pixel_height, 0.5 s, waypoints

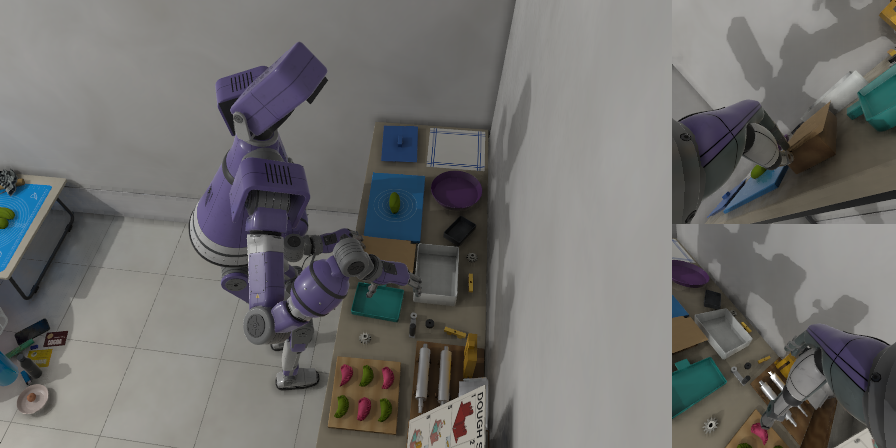R 75 1329 849, 0 100 0, 98 0 19, 96, tips 15 -12 123, 21 106 124, 4 106 125, -13 107 122. L -6 1582 1171, 65 71 27, -73 68 -5, 0, tips 15 -38 125, 16 -57 126, 6 -44 75, -10 -40 66. Base. Camera 1631, -4 78 63, 100 5 0

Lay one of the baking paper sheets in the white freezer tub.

Rt500500500i500500500r500500500 L360244068t500492500i501508499m500500500r500500500 B500500500
